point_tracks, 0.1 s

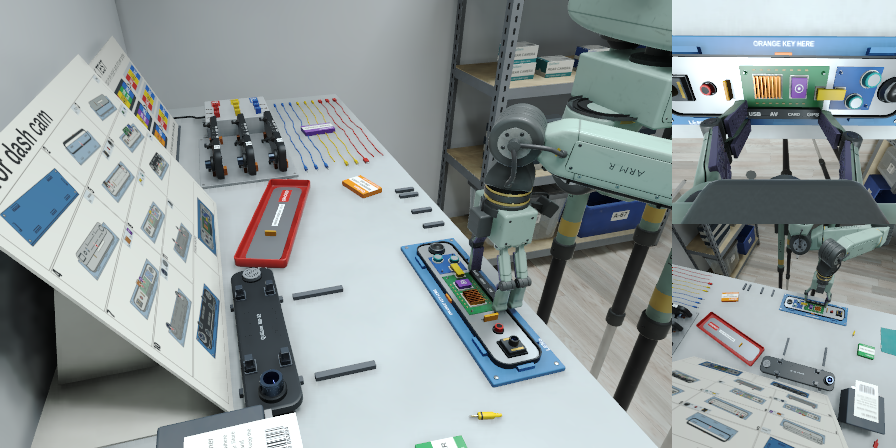R 245 92 760, 2 86 52, -25 -50 83, 87. Base. Camera 507, -2 -86 -52
0: (501.8, 215.8, 0.698)
1: (508.1, 302.5, 0.716)
2: (473.0, 262.1, 0.805)
base: (0.000, 0.000, 0.000)

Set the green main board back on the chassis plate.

0: (501.7, 216.4, 0.699)
1: (509.8, 305.2, 0.712)
2: (471.5, 260.9, 0.809)
